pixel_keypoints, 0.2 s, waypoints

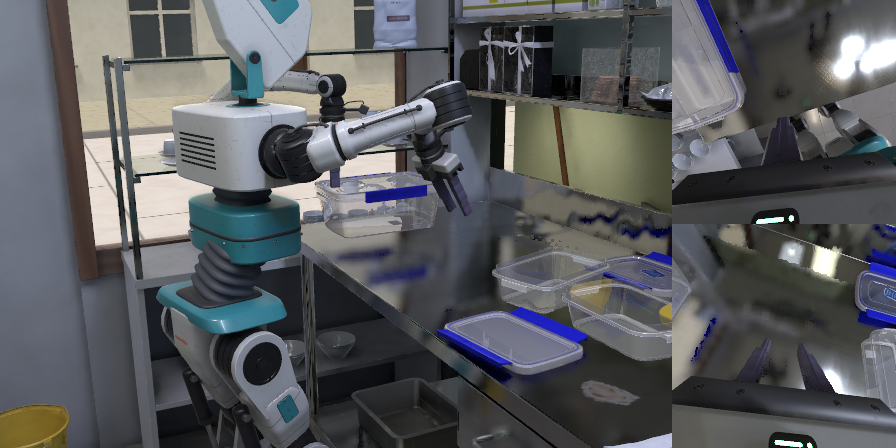R 313 -41 1911, 46 76 47, 54 18 -82, 50. L -3 -111 2024, 3 97 24, 21 23 -95, 0. Camera 592, -3 -97 -25

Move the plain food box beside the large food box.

R614425477625479476644485475 L498371499499438500497436500
